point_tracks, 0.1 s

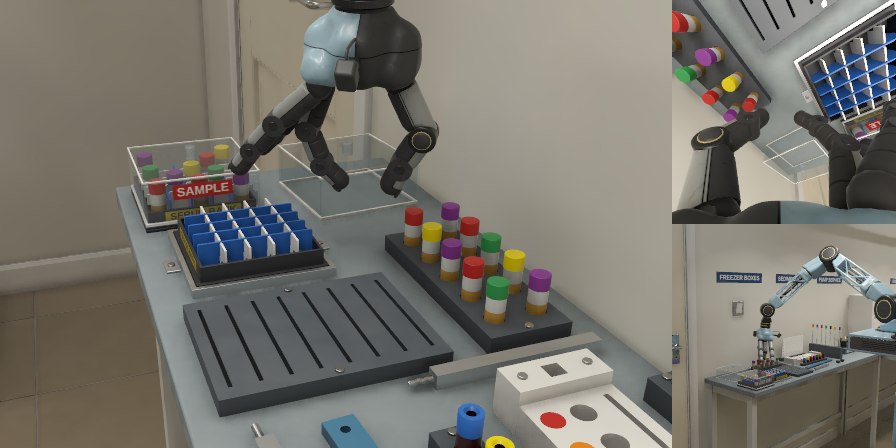R 27 -54 802, 1 87 50, -97 -11 21, 33, tips 0 -33 176, 30 124 157, 0 24 178, -30 120 161. Camera 370, 1 -91 -41
0: (361.5, 61.2, 0.742)
1: (385.6, 174.2, 0.797)
2: (336.2, 169.5, 0.808)
3: (0.000, -0.033, 0.176)
4: (0.030, 0.124, 0.157)
5: (0.000, 0.024, 0.178)
6: (-0.030, 0.120, 0.161)

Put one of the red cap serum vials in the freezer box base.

0: (377.8, 62.9, 0.738)
1: (400.4, 176.5, 0.792)
2: (354.6, 170.9, 0.805)
3: (0.000, -0.029, 0.176)
4: (0.030, 0.125, 0.157)
5: (0.000, 0.025, 0.179)
6: (-0.030, 0.125, 0.157)
